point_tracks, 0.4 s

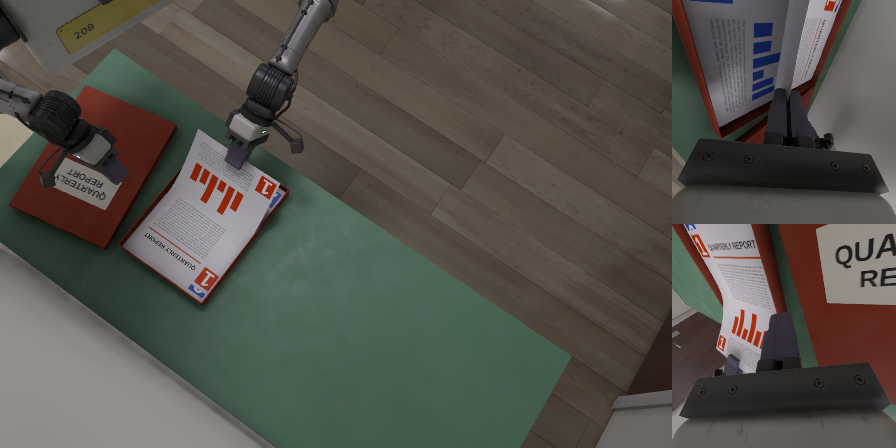R -450 -103 1368, 46 58 67, -68 -26 69, 0. L -207 -132 1370, -45 78 44, -34 30 -89, 2. Base. Camera 2161, 6 -31 -95
0: (74.6, 134.1, 1.287)
1: (118.9, 174.2, 1.361)
2: (114.5, 172.2, 1.375)
10: (258.3, 109.4, 1.318)
11: (232.4, 160.0, 1.361)
12: (237.3, 157.8, 1.380)
base: (0.000, 0.000, 0.000)

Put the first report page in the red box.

0: (74.7, 134.3, 1.287)
1: (118.9, 174.4, 1.361)
2: (114.5, 172.4, 1.375)
10: (264.2, 118.2, 1.380)
11: (238.3, 166.6, 1.419)
12: (242.5, 164.8, 1.437)
